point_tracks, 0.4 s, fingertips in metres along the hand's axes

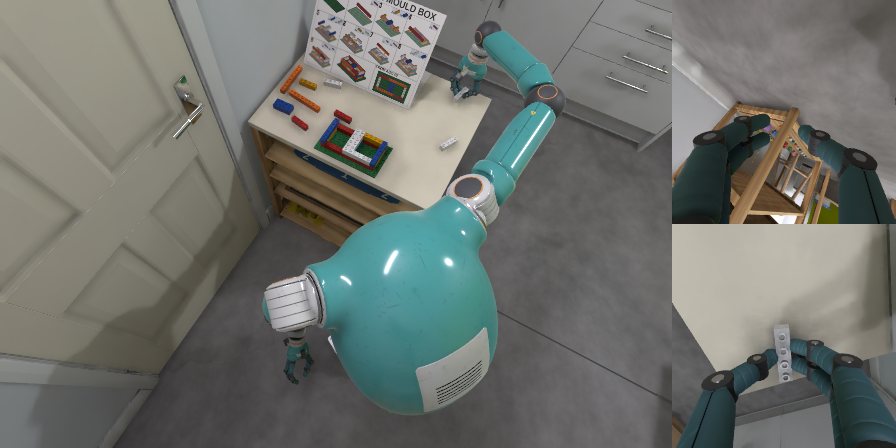R 431 -452 1346, -3 41 91, -70 -66 27, 10, tips 0 -14 144, 12 13 146, -12 14 146. L -136 576 1486, 4 95 31, 78 -22 59, 30, tips 0 24 146, 12 -23 147, -12 -23 147. Base. Camera 1828, 2 -40 -91
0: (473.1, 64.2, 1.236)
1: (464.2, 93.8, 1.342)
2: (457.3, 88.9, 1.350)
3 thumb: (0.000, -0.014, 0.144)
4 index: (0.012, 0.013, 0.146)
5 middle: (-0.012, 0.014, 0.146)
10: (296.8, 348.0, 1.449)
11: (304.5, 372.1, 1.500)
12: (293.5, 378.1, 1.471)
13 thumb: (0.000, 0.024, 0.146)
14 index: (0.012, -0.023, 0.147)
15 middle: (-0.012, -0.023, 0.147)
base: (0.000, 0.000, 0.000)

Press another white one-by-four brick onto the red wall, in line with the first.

0: (471.7, 56.5, 1.186)
1: (461.3, 86.9, 1.293)
2: (456.1, 83.9, 1.298)
3 thumb: (0.000, 0.011, 0.131)
4 index: (0.012, -0.008, 0.137)
5 middle: (-0.012, -0.007, 0.137)
10: (296.8, 348.1, 1.449)
11: (304.5, 372.2, 1.500)
12: (293.5, 378.1, 1.471)
13 thumb: (0.000, 0.024, 0.145)
14 index: (0.012, -0.023, 0.146)
15 middle: (-0.012, -0.023, 0.146)
